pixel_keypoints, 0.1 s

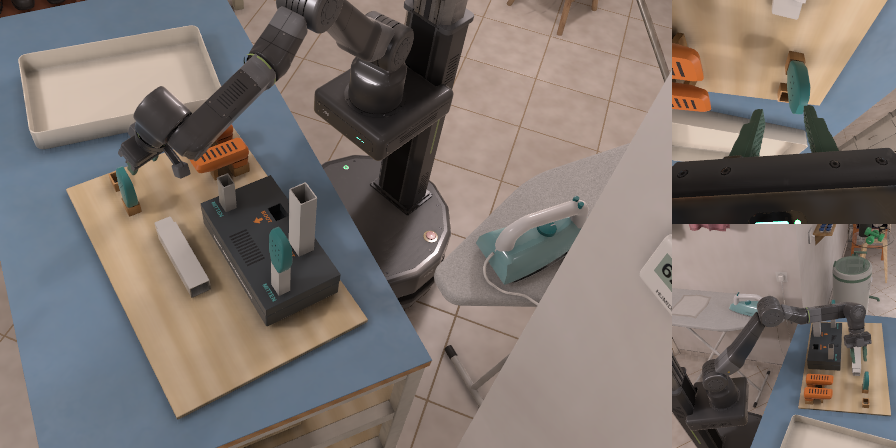R -390 -126 1428, -38 30 87, -66 58 -48, 42. Base. Camera 1278, 6 -60 -80

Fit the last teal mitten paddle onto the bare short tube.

R301367500311396500285417502 B500500500
